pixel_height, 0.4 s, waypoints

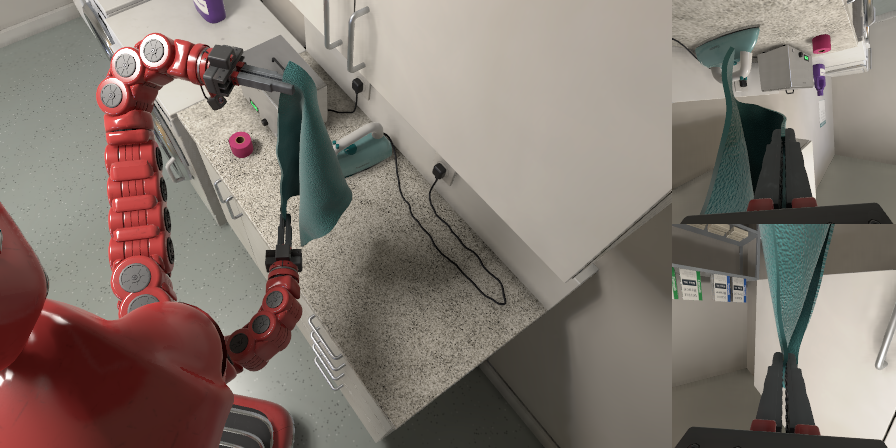R -77 613 595, 95 -3 -32, 32 0 95, 3. L -118 1031 567, -4 13 99, -100 0 -4, 3. Camera 1290, 0 88 47, 100 0 0

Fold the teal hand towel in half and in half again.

R320103648505481501497 L285212243508529503497
